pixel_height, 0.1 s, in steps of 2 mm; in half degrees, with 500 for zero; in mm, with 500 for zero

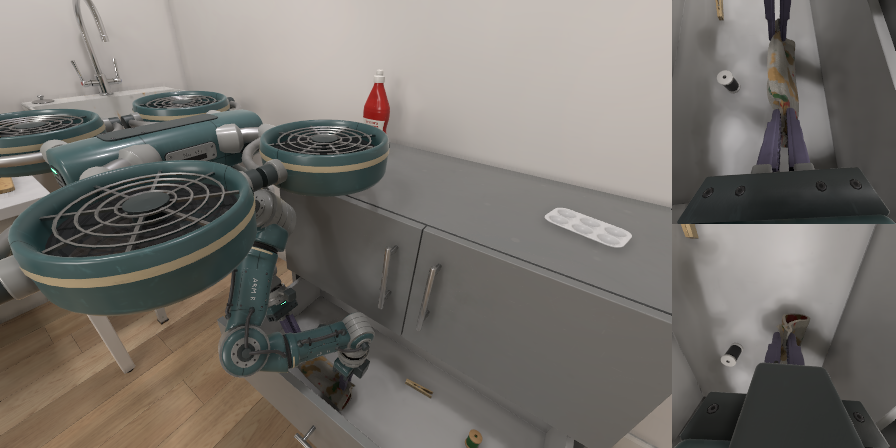R 34 743 427, -7 99 10, -62 3 -79, 8. L -90 732 524, 43 79 -43, -62 -9 -78, 7. Camera 1114, 1 54 84, 100 -1 0

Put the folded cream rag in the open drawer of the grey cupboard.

R349379176505500495497 L304342184508501500497
